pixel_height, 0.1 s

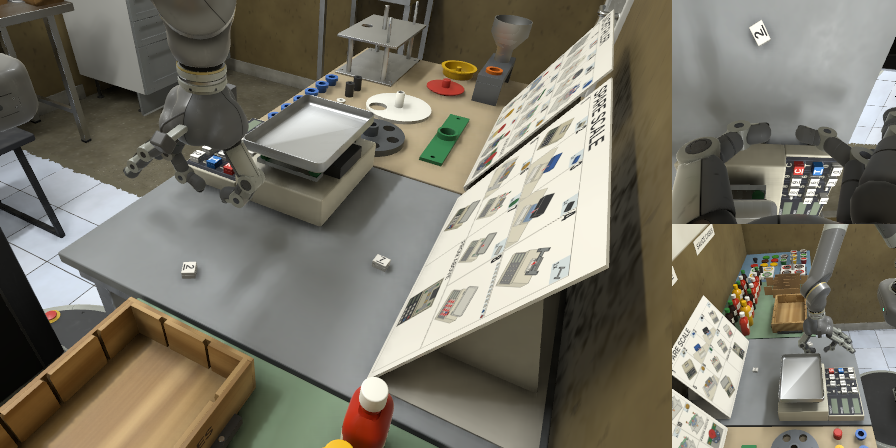R -161 411 568, -4 100 4, -92 -5 40, 29, tips 0 -28 159, 30 124 157, 0 25 160, -30 124 157. Camera 470, 4 63 78, 100 -7 0

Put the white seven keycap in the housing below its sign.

R235214054500497499499t500501500i500499500m500500500r500500500
